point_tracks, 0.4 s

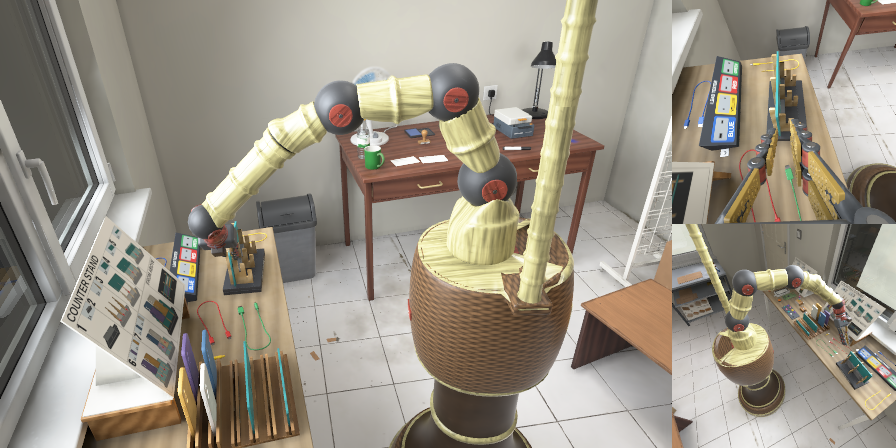R -310 80 1404, -2 31 95, 99 -10 5, 19. Base. Camera 871, -6 -86 -51
0: (219.2, 239.3, 1.290)
1: (221.1, 251.4, 1.403)
2: (234.7, 250.1, 1.405)
base: (0.000, 0.000, 0.000)

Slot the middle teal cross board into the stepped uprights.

0: (222.0, 259.9, 1.217)
1: (223.7, 273.9, 1.327)
2: (238.0, 272.2, 1.330)
